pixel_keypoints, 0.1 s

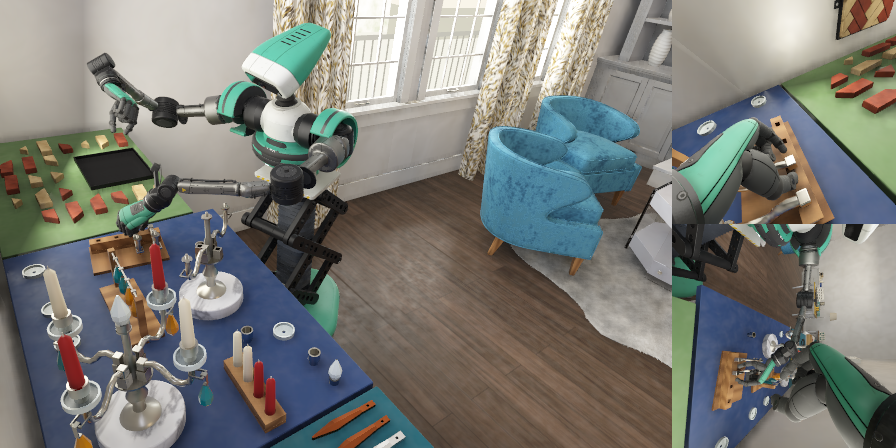R -666 -292 1446, -17 98 -14, 98 15 -11, 14, tips 15 26 124, 15 67 126, 6 43 74, -10 41 66, -21 39 59. L -620 15 1433, -27 58 77, 88 -18 45, 19, tips 15 -23 124, 15 -71 125, 6 -44 74, -10 -40 66, -22 -39 59. Base. Camera 891, 9 -85 -52

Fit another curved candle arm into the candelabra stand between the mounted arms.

R294304500t500500500i500499500m500501500l500500500 L296473505304507503293509506t500500500i500501500m500500500l500500500 B500500500
